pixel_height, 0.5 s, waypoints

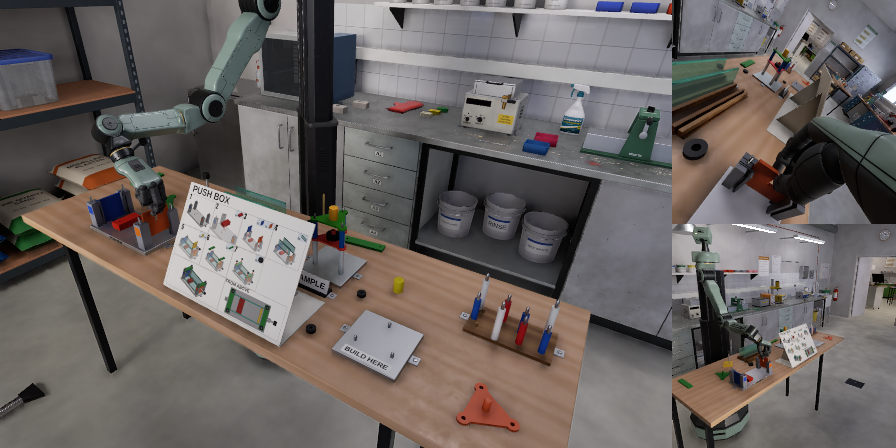R -545 607 1146, 1 100 -2, 83 -2 -56, 0, tips 19 47 148, 31 65 150, 8 66 150, -13 51 68. Base. Camera 734, 1 49 87, 100 -2 0

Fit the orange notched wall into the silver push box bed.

R155215099500500500500t500507498i499497499m500496498r500499501 B500500500
